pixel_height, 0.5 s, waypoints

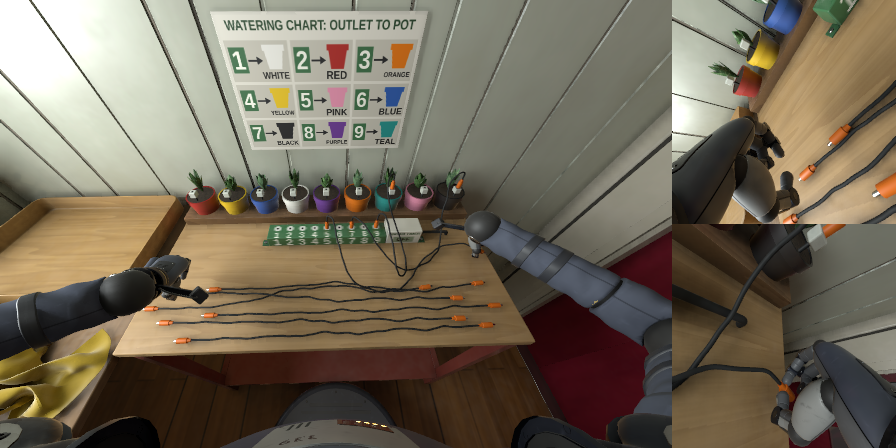R 435 569 400, 30 94 -17, 52 -2 85, 1, tips 18 35 106, 19 58 108, 7 44 63, -10 41 57, -22 41 52. L -406 538 272, -36 93 1, 3 2 -100, 10, tips 18 -29 107, 18 -64 108, 6 -43 74, -10 -40 66, -22 -39 60. Base. Head 0 48. Camera 593, 0 74 67, 100 0 0

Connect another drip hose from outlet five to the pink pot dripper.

R478245057508502514499t500505498i501495497m500501500r499502499l500500500 L179284055500500500501t502501500i501500500m499500500r500500500l500500500 B500500500
